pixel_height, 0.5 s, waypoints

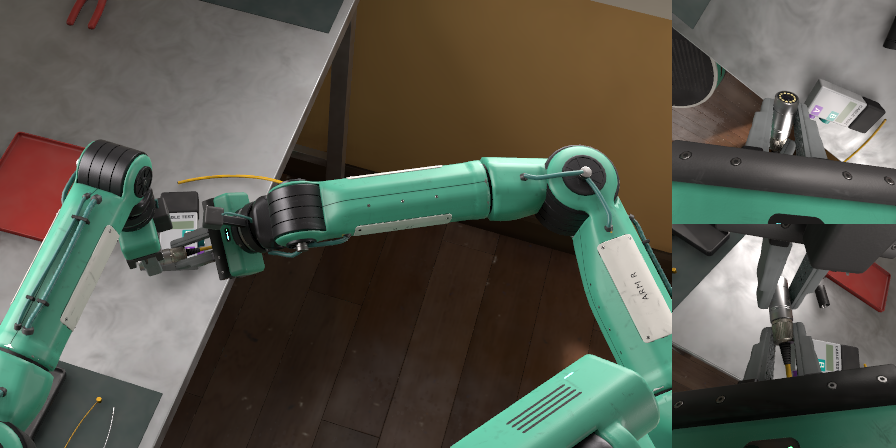R -168 1211 788, -77 63 10, -26 -45 86, 19. L -212 1207 775, 10 99 5, -30 -1 96, 22. Camera 1345, 3 82 57, 100 -4 0

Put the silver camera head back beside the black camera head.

R182251135444500484481 L150258137499500500478
